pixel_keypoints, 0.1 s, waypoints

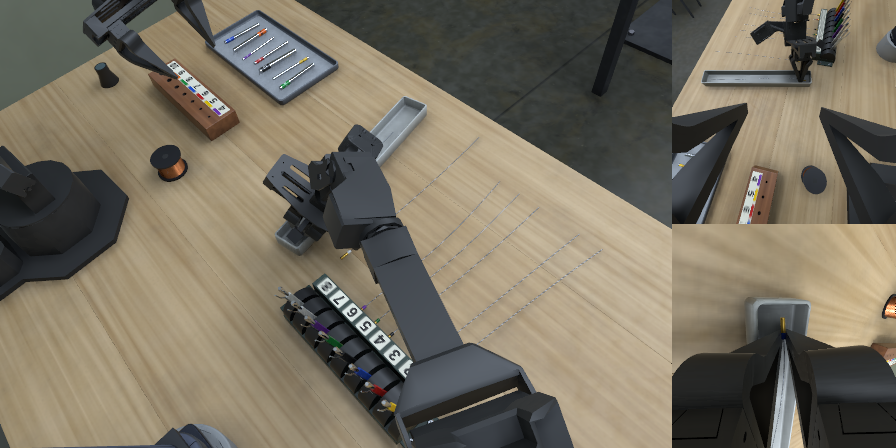R -51 2 768, -33 29 90, -80 -59 -10, 2. L -190 -218 701, 65 71 28, -63 71 -33, 66. Camera 632, -14 -57 -81

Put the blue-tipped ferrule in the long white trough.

R489456497471509498454491497 L283139500
